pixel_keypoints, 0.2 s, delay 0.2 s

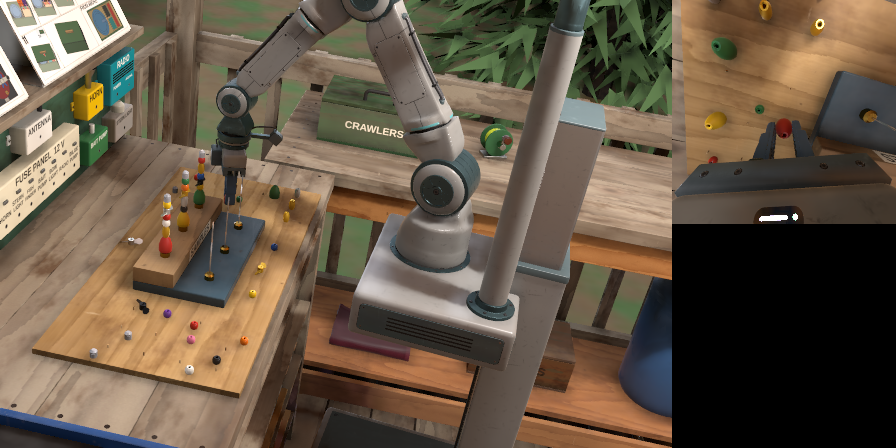R -229 -61 1749, -13 87 48, 19 50 -85, 22. Base. Camera 865, 14 -87 -48

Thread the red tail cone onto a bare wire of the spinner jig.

R397340457394417453393423464 B500500500
